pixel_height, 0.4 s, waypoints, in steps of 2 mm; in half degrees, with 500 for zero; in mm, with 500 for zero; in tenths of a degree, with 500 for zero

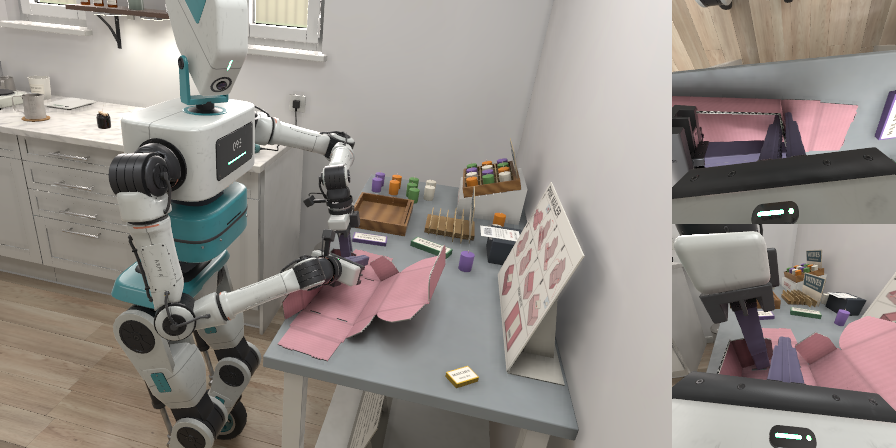R 121 644 1163, 54 27 80, 83 2 -56, 0. L 85 676 1179, 21 98 -4, 19 0 98, 7. Base. Camera 1554, 3 42 91, 100 -7 0

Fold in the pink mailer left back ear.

R364246475502499496501 L348266439500500500502 B500500500
